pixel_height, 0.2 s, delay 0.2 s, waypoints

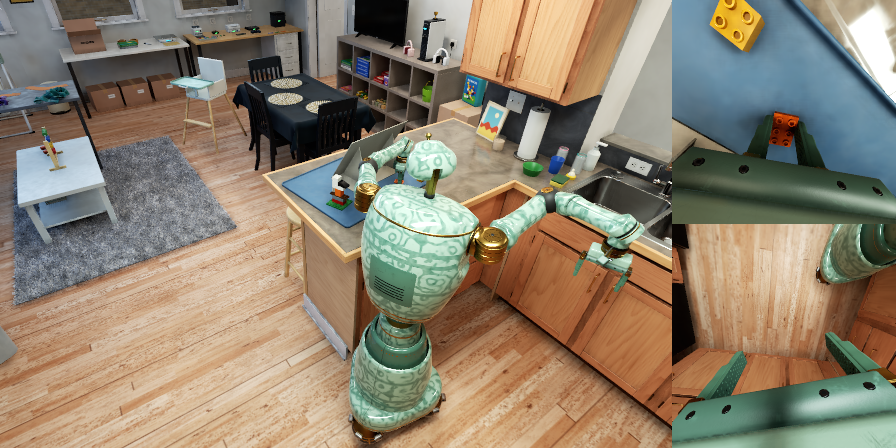R 858 917 919, 0 100 0, -80 0 59, 110. L 351 1081 1821, 0 100 1, -39 1 -92, 31. Base. Camera 1098, 0 60 80, 100 0 0

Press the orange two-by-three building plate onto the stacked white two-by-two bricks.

R595279180 L400177035500500500469 B500500500
